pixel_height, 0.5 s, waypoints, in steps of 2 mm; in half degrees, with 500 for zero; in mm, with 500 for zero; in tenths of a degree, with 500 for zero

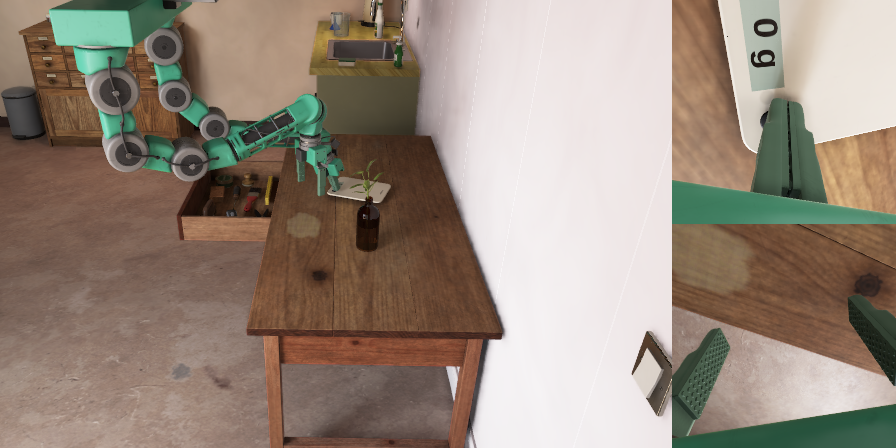R -66 789 1645, 0 100 2, 58 2 -82, 104. L 21 1007 2043, 33 94 8, 77 -22 -60, 0. Base. Camera 1753, 1 49 87, 100 -1 0

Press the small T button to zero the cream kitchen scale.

R310183482 L326175400502487502542 B500500500
